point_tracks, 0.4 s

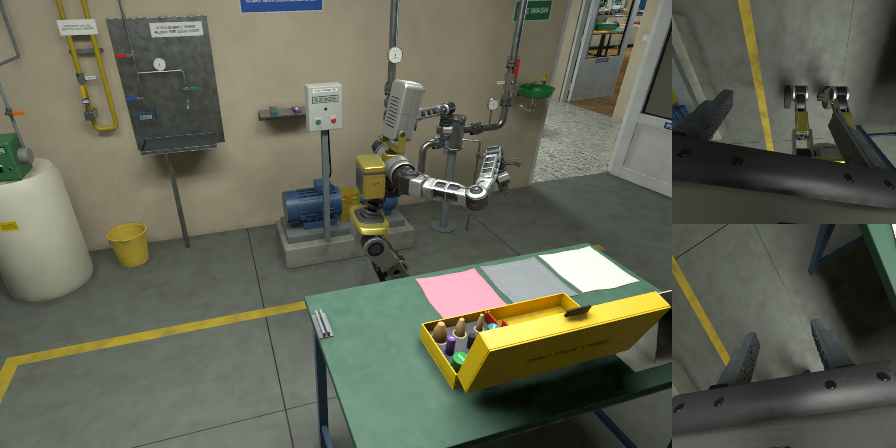R 768 -140 1969, 39 80 46, 2 49 -87, 60. L 576 -410 2315, 2 87 49, -3 49 -87, 110. Base. Camera 1037, -2 -87 -49
0: (497.8, 169.7, 1.914)
1: (500.4, 188.6, 2.004)
2: (506.7, 196.1, 1.934)
10: (444.9, 124.4, 2.257)
11: (444.8, 150.6, 2.258)
12: (440.3, 142.5, 2.372)
base: (0.000, 0.000, 0.000)

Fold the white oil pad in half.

0: (497.9, 169.8, 1.915)
1: (500.5, 188.7, 2.004)
2: (506.8, 196.1, 1.935)
10: (445.2, 124.5, 2.256)
11: (445.1, 150.6, 2.258)
12: (440.5, 142.5, 2.372)
base: (0.066, -0.007, -0.201)
